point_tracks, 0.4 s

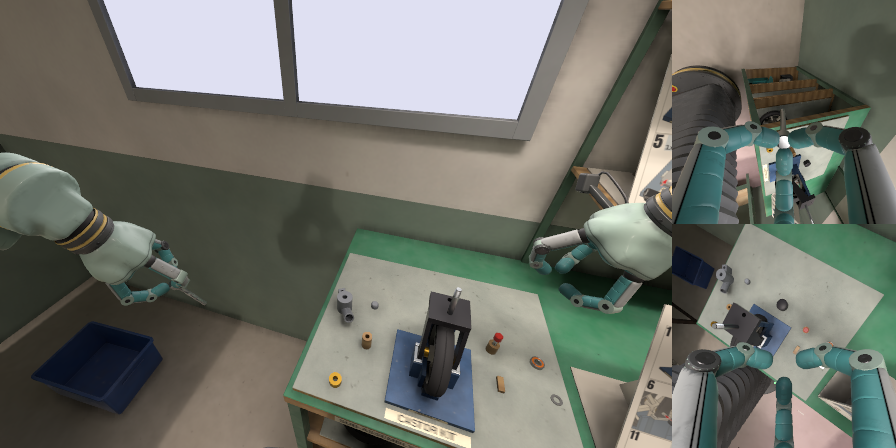R 331 81 434, -26 57 78, 91 42 0, 28, tips 0 -22 133, 19 11 132, -19 11 133. L -285 105 502, 29 59 76, -23 -72 65, 12, tips 0 14 132, 13 -7 132, -12 -7 132. Base. Camera 614, 0 -80 -60
0: (638.5, 234.1, 0.340)
1: (538.1, 269.5, 0.434)
2: (566.6, 282.8, 0.434)
3: (0.000, -0.022, 0.133)
4: (0.019, 0.011, 0.132)
5: (-0.019, 0.011, 0.133)
10: (113.5, 247.2, 0.411)
11: (174.5, 275.1, 0.512)
12: (172.0, 290.7, 0.491)
13: (0.000, 0.014, 0.132)
14: (0.013, -0.007, 0.132)
15: (-0.012, -0.007, 0.132)
base: (0.000, 0.000, 0.000)

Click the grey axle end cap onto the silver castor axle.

0: (638.8, 234.2, 0.339)
1: (538.0, 269.6, 0.433)
2: (566.7, 283.0, 0.433)
5: (-0.019, 0.011, 0.132)
10: (112.5, 247.3, 0.410)
11: (173.4, 278.0, 0.507)
12: (171.9, 287.8, 0.494)
13: (0.000, 0.002, 0.123)
14: (-0.002, 0.002, 0.120)
15: (0.003, 0.002, 0.119)
base: (0.003, 0.033, 0.196)
